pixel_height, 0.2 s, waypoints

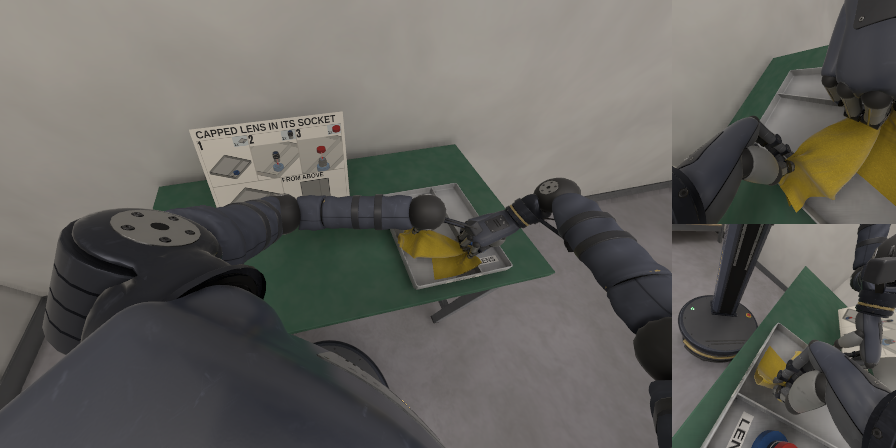R 364 567 287, 1 100 0, -98 1 -20, 0, tips 17 36 123, 22 48 125, 4 43 123, -12 47 121, -27 49 109. L 232 566 368, 0 100 0, -38 0 -93, 0, tips 15 -37 125, 22 -52 126, 4 -51 126, -13 -48 122, -27 -49 109. Base. Head 36 56. Camera 636, 0 83 56, 100 0 0

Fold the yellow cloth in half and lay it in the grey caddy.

R468247098500500500500t503531485i496480490m502494496r500500500l500500500 L414218099500516500500t505462480i497522489m501511494r500501500l500499500 B500500500
